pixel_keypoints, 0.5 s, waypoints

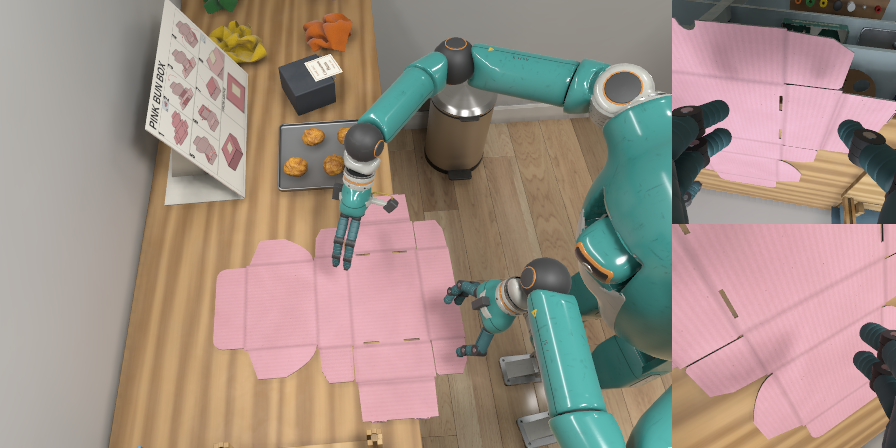R 28 39 1199, -10 80 59, -26 55 -80, 126, tips 0 -99 128, 12 63 147, -12 61 147. L 226 185 1070, -38 42 82, 5 90 -44, 80, tips 0 50 146, 12 -48 146, -12 -48 146. Base. Camera 1115, -5 -54 -84

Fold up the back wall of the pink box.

R494405565491482531480496511t500504503i500485499m500486499 L658589572618659557610583559t500499499i500500500m500500500
